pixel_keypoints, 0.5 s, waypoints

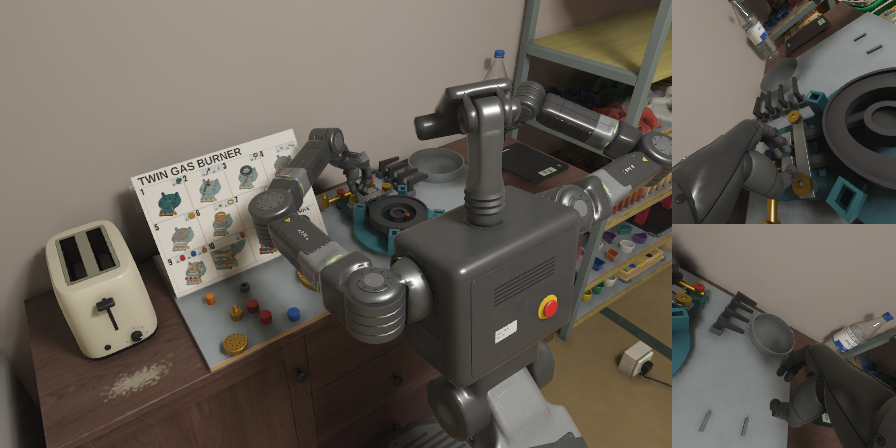R 413 -187 1382, 5 81 59, -30 -55 78, 33, tips 15 23 124, 24 71 126, 7 71 125, -10 40 66, -21 40 59. L 62 -93 1428, 5 81 58, -62 48 -62, 19, tips 20 -35 121, 23 -69 125, 6 -70 125, -10 -43 56, -22 -42 51. Base. Camera 847, -5 -81 -59

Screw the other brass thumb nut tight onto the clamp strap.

R655336500653403502645392497t499500500m500500500r500500500l499500499 L525394498520456495531444502t495514503i501498500m500499500r500504506l501503505
